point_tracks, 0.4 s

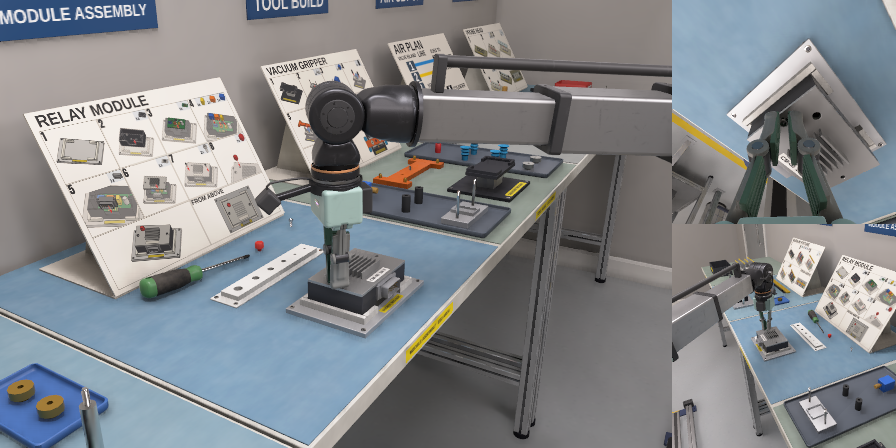R 2 70 863, 2 93 37, -31 -34 89, 8. Camera 446, -1 -93 -37
0: (334.7, 191.9, 0.819)
1: (339.4, 277.8, 0.851)
2: (333.2, 269.5, 0.876)

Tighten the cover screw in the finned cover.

0: (334.5, 192.6, 0.820)
1: (341.2, 280.5, 0.846)
2: (331.6, 267.4, 0.884)
